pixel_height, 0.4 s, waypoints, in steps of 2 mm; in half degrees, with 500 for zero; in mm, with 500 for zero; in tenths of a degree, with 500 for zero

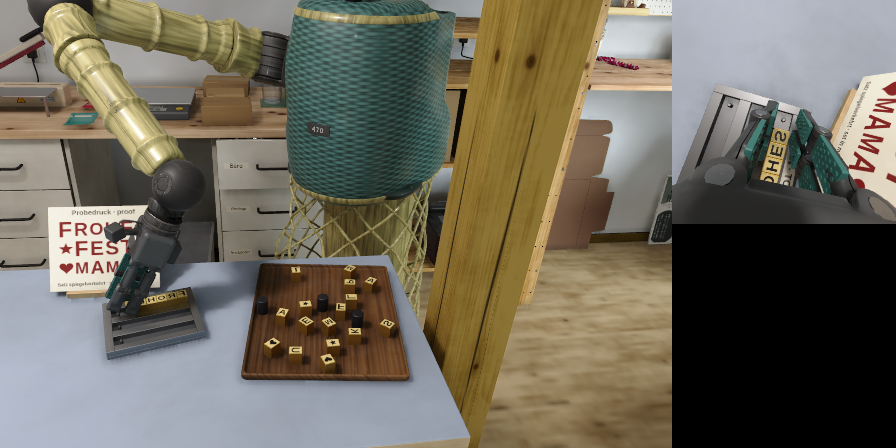R -350 572 770, -45 87 -20, -40 0 91, 26. Base. Camera 1460, 2 47 88, 100 -4 0

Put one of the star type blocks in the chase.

R136286459500487499500 B500500500
